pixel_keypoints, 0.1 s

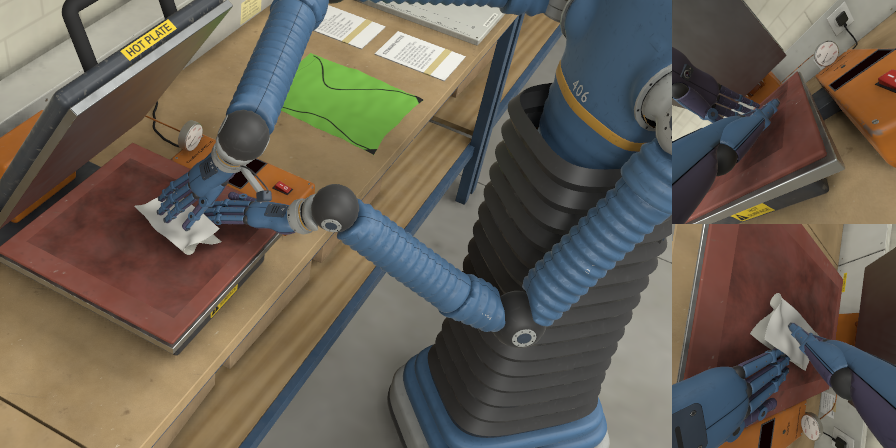R -208 -49 1719, 18 27 95, -95 31 9, 31, tips 62 120 84, 27 161 111, 4 172 118, -19 163 112. L -165 42 1760, -37 58 72, 89 44 11, 32, tips 62 -120 84, 27 -161 111, 4 -173 117, -18 -163 112. Camera 2157, 11 -73 -68

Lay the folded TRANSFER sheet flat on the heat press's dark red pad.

R369433499403456499376469499t500500500i501501499m501501499 L434477501427539501406524502t500500500i499500499m499506507r501502502
